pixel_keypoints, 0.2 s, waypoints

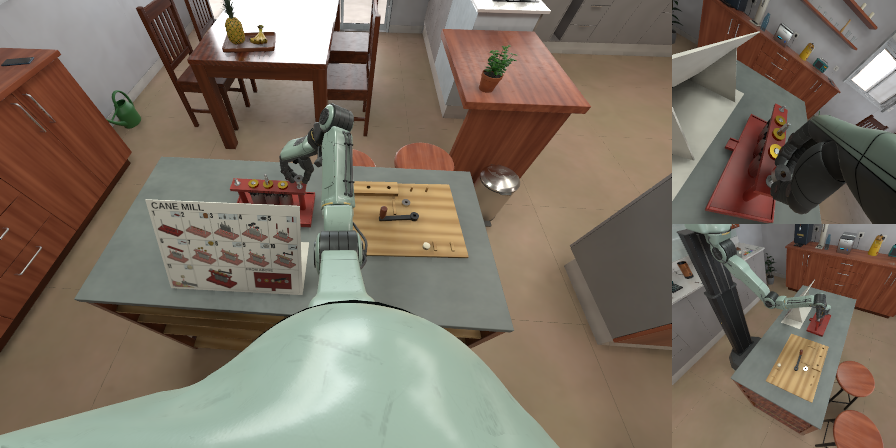R -122 -150 903, -1 56 83, -94 -27 18, 21, tips 18 35 148, 29 75 150, 7 76 150, -13 51 67. Base. Head 11 56. Camera 848, 0 -56 -83

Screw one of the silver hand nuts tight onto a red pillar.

R458388503466432503458430500t504536485i497478492m500483492r500499501 B500500500
